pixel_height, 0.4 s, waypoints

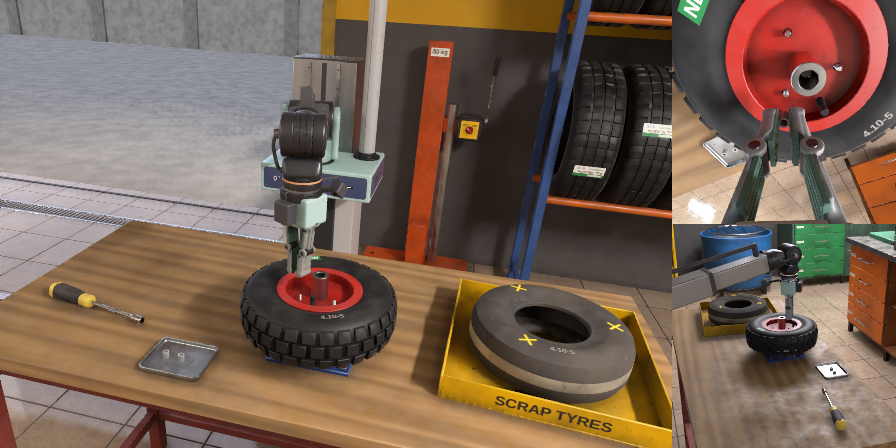R -41 415 793, 0 100 0, 77 0 -64, 9. Base. Camera 586, 2 39 92, 100 -5 0

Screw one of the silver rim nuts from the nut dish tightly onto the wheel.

R300280140500491499491 B500500500
